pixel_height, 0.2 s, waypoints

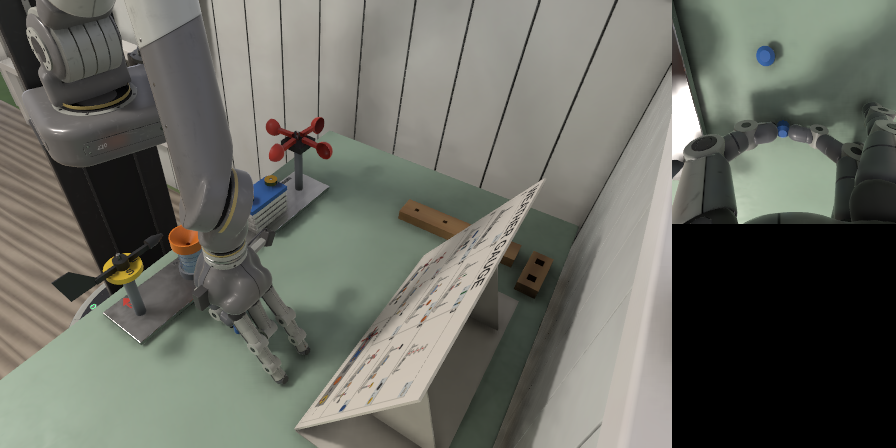R -134 654 448, 1 100 0, 83 -1 -56, 12, tips 0 -20 157, 30 107 170, 0 15 159, -30 110 169. Base. Camera 665, 3 68 74, 100 -4 0

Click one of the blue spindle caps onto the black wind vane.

R238323021501500501488t500507497i500492505m500488494r500499501 B500500500
